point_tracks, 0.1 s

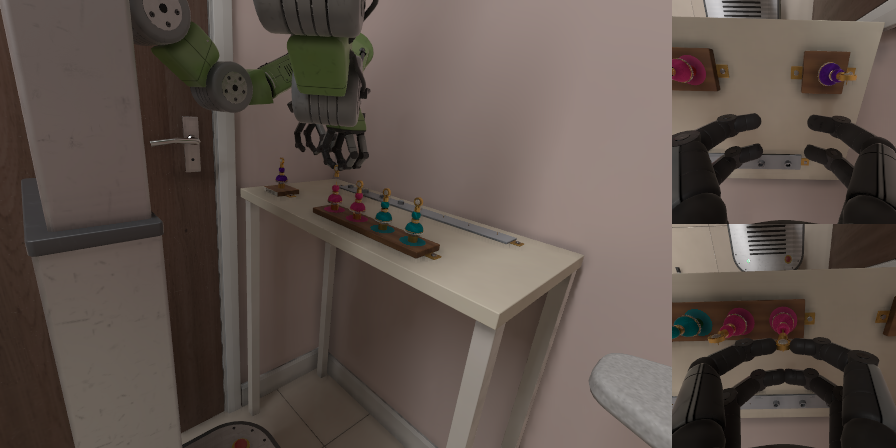R 16 -129 837, -7 94 32, -64 -29 71, 12, tips 19 -14 130, 18 14 130, -18 6 130, -18 -6 130. L -61 -198 979, -7 94 32, -64 -29 71, 45, tips 18 30 131, 18 -31 131, -18 -31 131, -18 31 131. Base. Camera 257, 7 -94 -32
0: (345.8, 117.4, 0.798)
1: (346.1, 170.5, 0.825)
2: (337.4, 168.1, 0.848)
3: (0.019, -0.014, 0.130)
4: (0.018, 0.014, 0.130)
5: (-0.018, 0.006, 0.130)
6: (-0.018, -0.006, 0.130)
10: (315.5, 108.1, 0.940)
11: (306.6, 151.2, 1.002)
12: (320.4, 154.6, 0.956)
13: (0.018, 0.030, 0.131)
14: (0.018, -0.031, 0.131)
15: (-0.018, -0.031, 0.131)
16: (-0.018, 0.031, 0.131)
base: (0.000, 0.000, 0.000)

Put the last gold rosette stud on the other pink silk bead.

0: (345.8, 120.4, 0.800)
1: (344.4, 172.8, 0.832)
2: (339.0, 171.3, 0.846)
3: (0.019, -0.009, 0.127)
4: (0.018, 0.005, 0.126)
5: (-0.018, -0.002, 0.126)
6: (-0.018, 0.001, 0.125)
10: (315.6, 108.1, 0.940)
11: (306.6, 151.2, 1.002)
12: (320.5, 154.6, 0.956)
16: (-0.018, 0.030, 0.131)
